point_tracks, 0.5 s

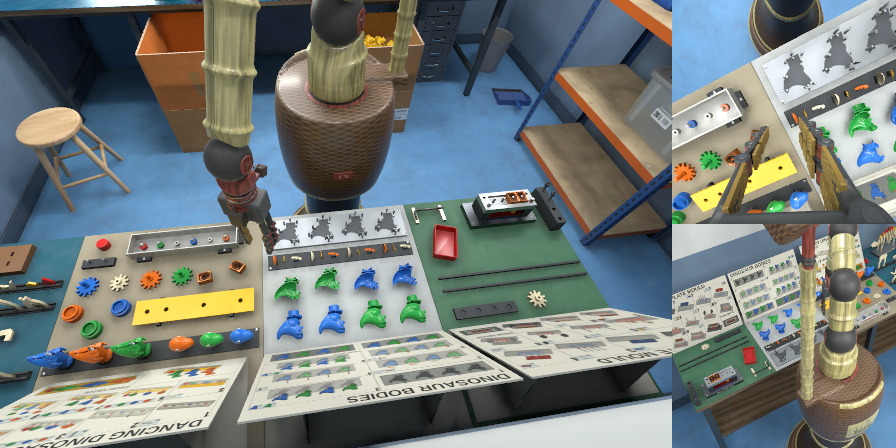R -187 39 810, 0 56 83, 96 22 -15, 48. Base. Camera 800, 2 -56 -83
0: (247.4, 210.1, 0.711)
1: (245.4, 236.0, 0.816)
2: (271.4, 242.3, 0.805)
base: (0.000, 0.000, 0.000)

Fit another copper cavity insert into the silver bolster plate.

0: (220.1, 229.2, 0.741)
1: (222.4, 249.6, 0.848)
2: (244.5, 260.4, 0.832)
